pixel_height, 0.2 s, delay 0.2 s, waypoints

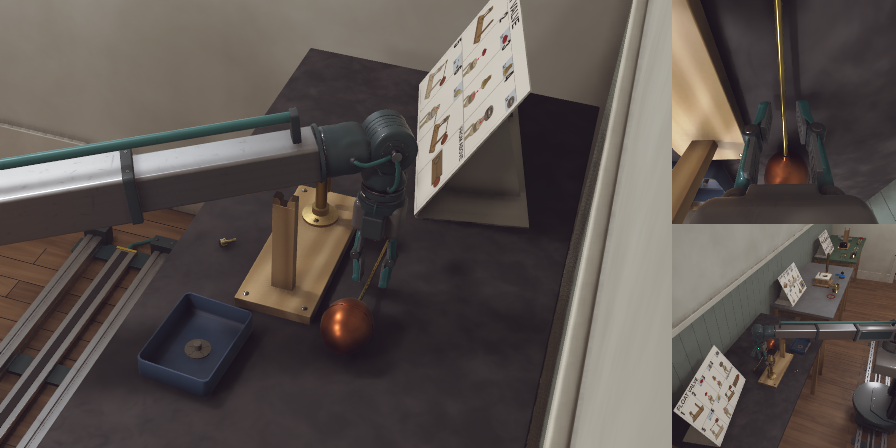R 111 1061 1201, -3 99 -10, 95 0 -30, 29. Camera 1092, 3 63 78, 100 -5 0

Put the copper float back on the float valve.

R371273028500501500501
